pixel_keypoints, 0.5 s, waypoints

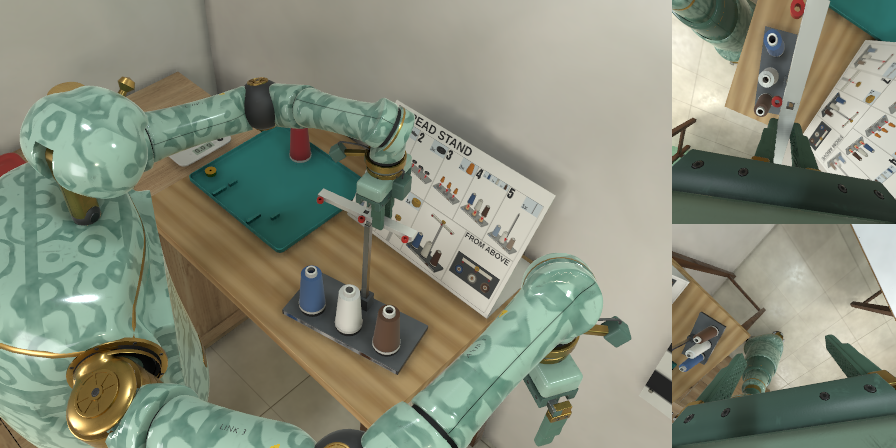R 237 217 907, -1 68 73, 29 70 -65, 110. L 83 -11 1283, 1 69 73, 54 -61 57, 19. Base. Camera 1236, 0 -68 -73

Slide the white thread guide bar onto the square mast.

R704673500 L549422512549488507543499516 B500500500
